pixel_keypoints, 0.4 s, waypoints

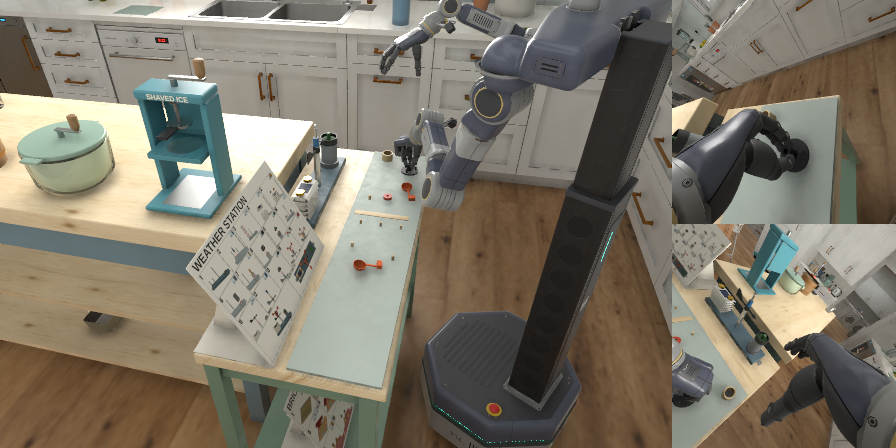R 212 -493 1609, -15 81 57, -97 0 -25, 96, tips 15 -12 123, 21 106 124, 4 106 125, -13 107 122, -28 104 102. L 252 -206 1685, 2 80 61, 38 55 -74, 9, tips 15 -34 124, 23 -58 125, 6 -59 125, -10 -40 59, -21 -40 54. Base. Camera 1705, -2 -80 -61

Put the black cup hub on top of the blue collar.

R573215500 L562337469562389473559386469t501490497i499506498m500505498r500499497l500499498 B500500500
